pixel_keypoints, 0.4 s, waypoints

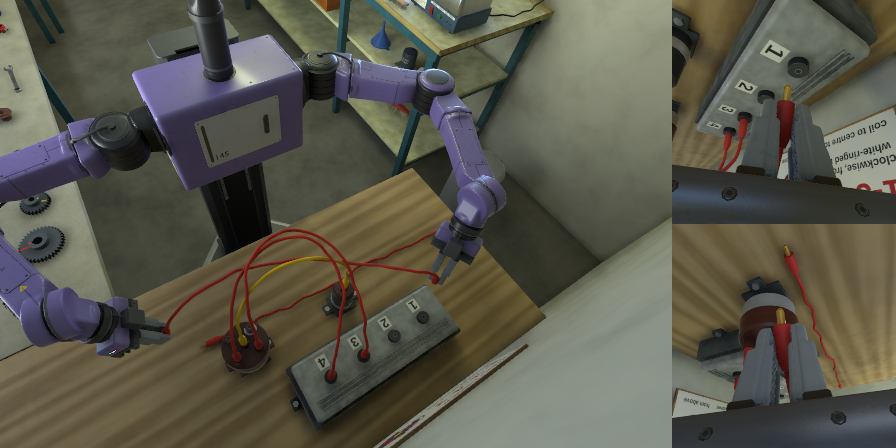R -359 224 765, 41 37 83, -31 -80 51, 14. L 237 120 870, -30 83 48, 84 47 -29, 14. Base. Camera 988, 7 -53 -85

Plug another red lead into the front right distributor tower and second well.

R298659530358669518356656508 L602553526582622499574615493 B500500500
